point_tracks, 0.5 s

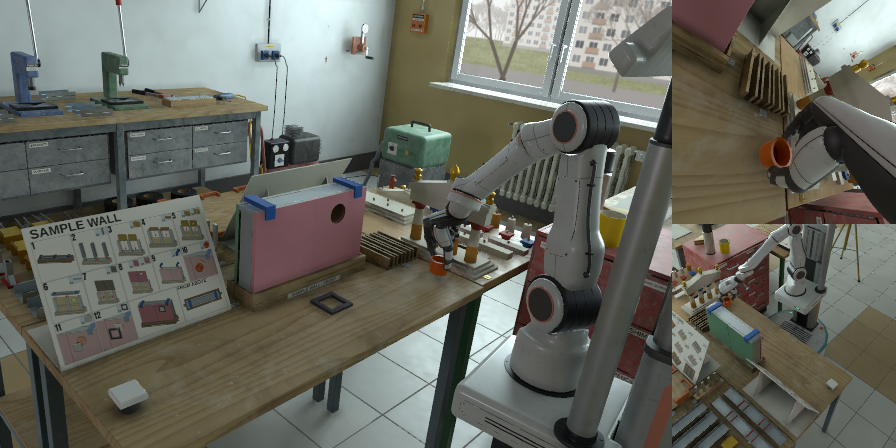R 310 102 1707, 14 88 46, -33 -40 85, 36, tips 22 27 176, 21 106 177, 9 62 99, -14 57 88, -30 57 80. Base. Camera 759, 9 -93 -36
0: (436.8, 221.9, 1.652)
1: (443.6, 261.5, 1.684)
2: (434.6, 253.1, 1.731)
3: (0.022, 0.027, 0.176)
4: (0.021, 0.106, 0.177)
5: (0.009, 0.062, 0.099)
6: (-0.014, 0.057, 0.088)
7: (-0.030, 0.057, 0.080)
base: (0.000, 0.000, 0.000)

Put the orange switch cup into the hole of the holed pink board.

0: (432.3, 208.6, 1.601)
1: (430.9, 251.7, 1.614)
2: (426.9, 247.2, 1.653)
3: (0.022, 0.034, 0.176)
4: (0.021, 0.100, 0.177)
5: (0.009, 0.063, 0.091)
6: (-0.014, 0.059, 0.082)
7: (-0.030, 0.058, 0.075)
